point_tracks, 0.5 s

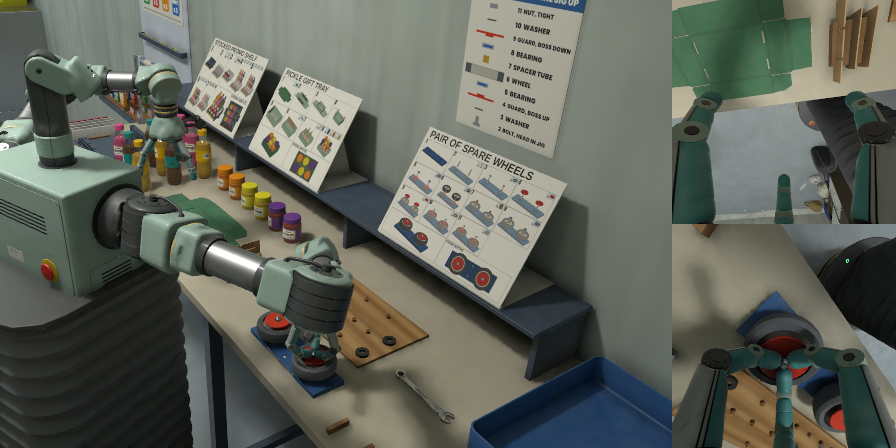R -47 280 1358, -4 89 46, -80 -30 51, 10, tips 0 -13 132, 11 7 133, -11 7 132. L -448 -152 1721, -4 89 46, 84 28 -46, 142, tips 0 82 147, 71 -41 147, -71 -41 147. Base. Camera 923, 4 -89 -46
0: (314.7, 307.4, 1.303)
1: (318.6, 356.8, 1.350)
2: (307.6, 351.1, 1.365)
3: (0.000, -0.013, 0.132)
4: (0.011, 0.007, 0.133)
5: (-0.011, 0.007, 0.132)
10: (166.3, 124.7, 1.666)
11: (191.8, 174.4, 1.684)
12: (148.7, 160.1, 1.759)
13: (0.000, 0.082, 0.147)
14: (0.071, -0.041, 0.147)
15: (-0.071, -0.041, 0.147)
base: (0.000, 0.000, 0.000)

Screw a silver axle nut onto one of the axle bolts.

0: (314.7, 307.4, 1.303)
1: (320.5, 357.7, 1.347)
2: (305.8, 350.1, 1.368)
3: (0.000, -0.018, 0.132)
4: (0.015, 0.009, 0.133)
5: (-0.016, 0.009, 0.132)
